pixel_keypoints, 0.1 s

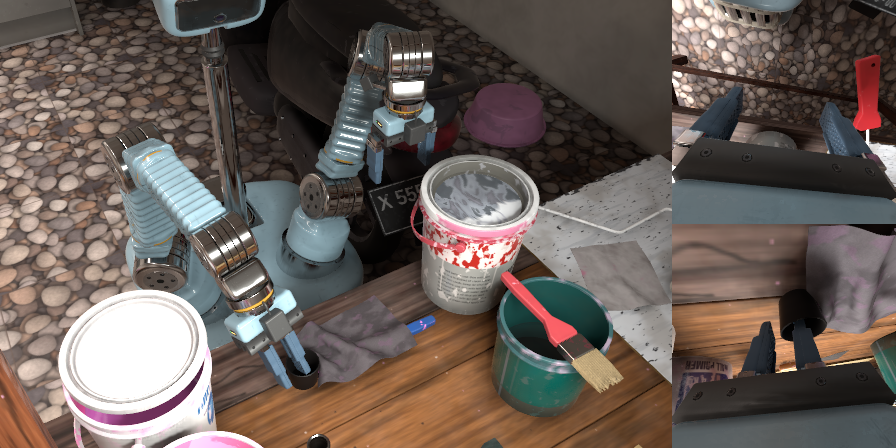R -65 217 1011, 39 85 36, 74 -52 43, 25. L 115 -106 1233, 0 72 70, 87 -34 35, 94. Camera 898, -1 -72 -69

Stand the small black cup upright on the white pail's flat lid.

R420621501
